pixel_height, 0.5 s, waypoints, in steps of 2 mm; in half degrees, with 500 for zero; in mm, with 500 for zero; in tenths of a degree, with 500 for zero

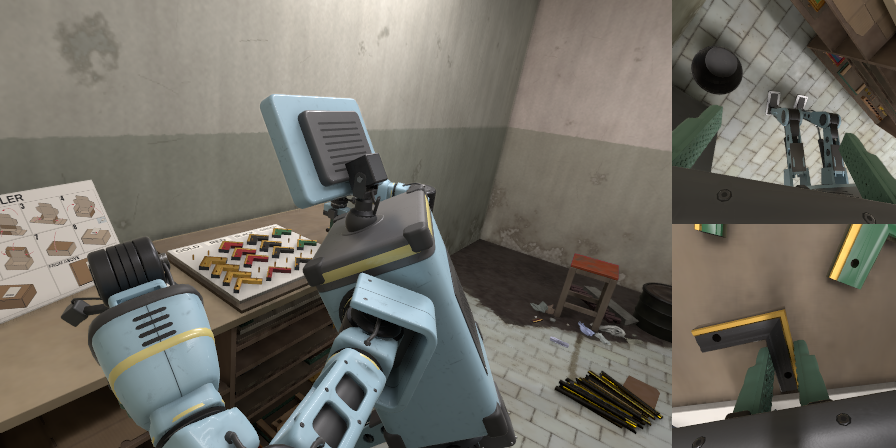R 59 572 1470, 0 100 0, 80 0 -60, 20. L -220 443 484, 4 97 25, 18 -26 95, 110. Base. Camera 1486, 4 34 94, 99 -11 0

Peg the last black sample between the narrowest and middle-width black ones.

R331223483500463500480 L159373521
